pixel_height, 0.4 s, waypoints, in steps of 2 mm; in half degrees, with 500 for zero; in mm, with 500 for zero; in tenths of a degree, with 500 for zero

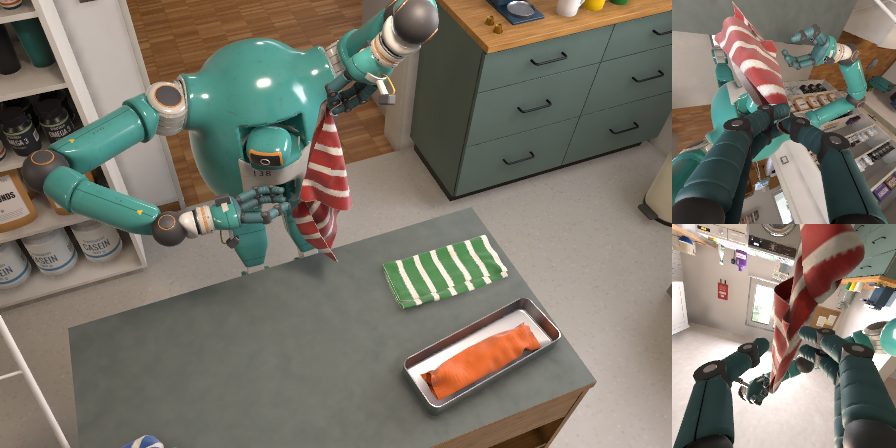R -125 923 865, 95 0 32, -30 30 91, 32, tips 0 -25 145, 12 24 147, -12 24 147. L -6 703 913, -56 81 15, -77 -44 -47, 0, tips 0 4 145, 12 -2 147, -12 -3 146. Base. Camera 2101, -1 76 66, 100 1 0

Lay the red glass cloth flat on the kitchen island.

R281200589501500500500t500500500i500500500m500501500 L335102699t500474484i500521488m500521489
